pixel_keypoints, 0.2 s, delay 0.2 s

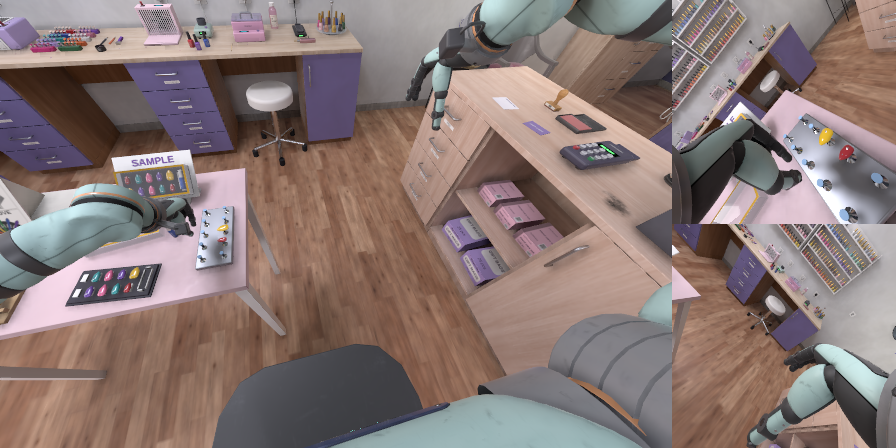R 155 -205 399, -4 57 82, -23 -80 55, 81, tips 13 -10 103, 18 89 104, 3 90 105. L -343 8 530, -4 58 81, 15 81 -57, 7, tips 13 -25 104, 13 -52 105, 5 -37 58. Base. Camera 528, 4 -57 -82

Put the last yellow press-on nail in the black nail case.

R618194502599350502574306502 L357441544382497544380489533t500500500i500500500m500500500 B500500500
